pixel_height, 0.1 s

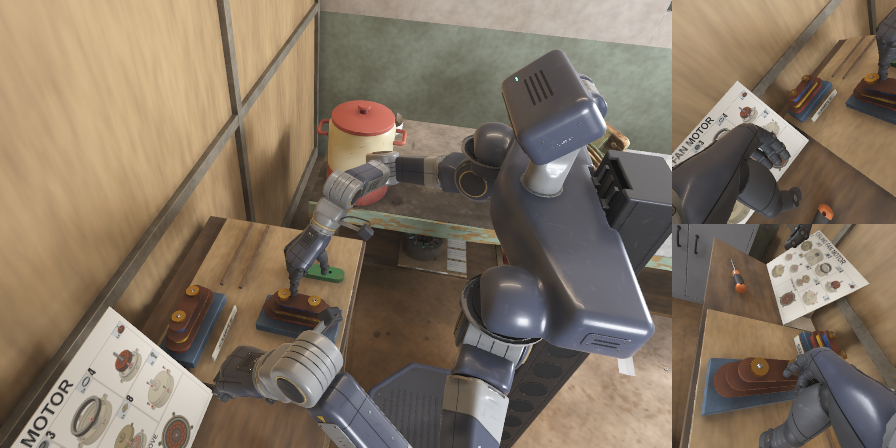R -34 796 642, 0 100 -1, -73 0 -68, 55, tips 15 -4 124, 16 89 127, 6 44 74, -10 40 66, -22 39 60. L -103 697 335, 1 100 0, 86 0 -52, 40, tips 15 -19 124, 21 -74 126, 4 -74 126, -12 -75 122, -27 -76 110. Base. Camera 912, 3 69 73, 100 -4 0

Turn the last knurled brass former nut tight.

R303284116500500500504t500500500i501509499m500500500r500500500l501500500 L256388215500500500501t500501500i500499500m500500500r500500500l500500500 B500500500
